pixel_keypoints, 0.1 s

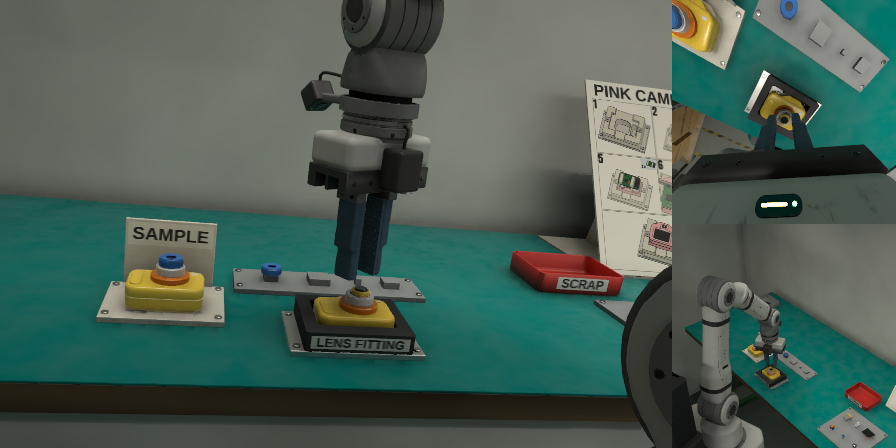R 21 36 613, -12 96 25, 70 -10 71, 22. Camera 262, 12 -96 -25

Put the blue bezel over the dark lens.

R513347541481537530515525548
